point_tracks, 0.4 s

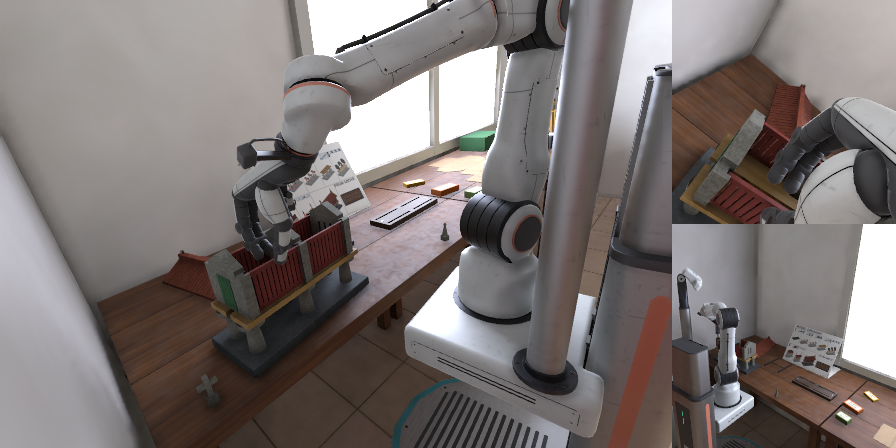R -120 49 588, 8 91 40, -76 -21 61, 26, tips 21 42 176, 33 89 178, 9 90 177, -14 58 83, -32 59 76. Base. Camera 1255, -13 -92 -38
0: (258.2, 187.1, 0.539)
1: (277.7, 253.1, 0.574)
2: (261.7, 246.6, 0.602)
3: (0.021, 0.042, 0.176)
4: (0.033, 0.089, 0.178)
5: (0.009, 0.090, 0.177)
6: (-0.014, 0.058, 0.083)
7: (-0.032, 0.059, 0.076)
base: (0.000, 0.000, 0.000)

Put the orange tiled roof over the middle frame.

0: (237.9, 161.9, 0.567)
1: (260.5, 225.5, 0.603)
2: (240.7, 222.6, 0.625)
3: (0.021, 0.041, 0.177)
4: (0.033, 0.091, 0.178)
5: (0.009, 0.092, 0.177)
6: (-0.014, 0.058, 0.090)
7: (-0.030, 0.056, 0.083)
